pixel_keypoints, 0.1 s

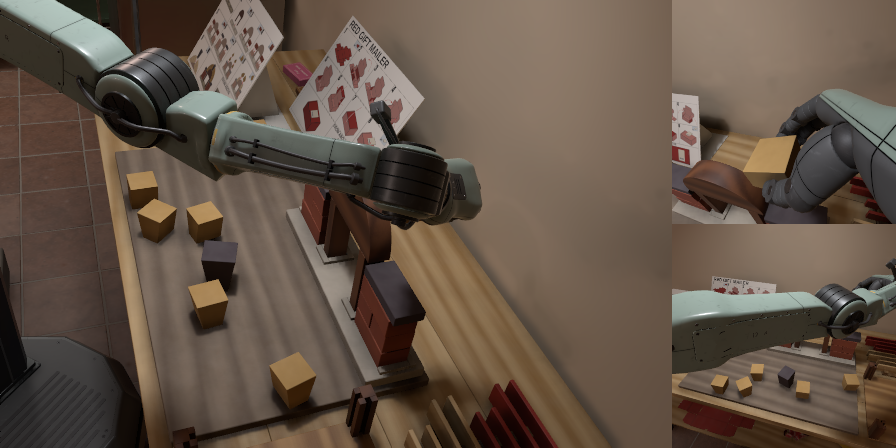R 115 -40 953, -32 17 93, 93 -14 34, 48, tips 20 21 148, 31 89 150, 9 89 150, -13 51 67. Base. Camera 926, 12 -76 -64

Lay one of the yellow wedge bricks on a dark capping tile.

R614447516559478517591471511t503528493i498486497m499485496r500499501 B500500500
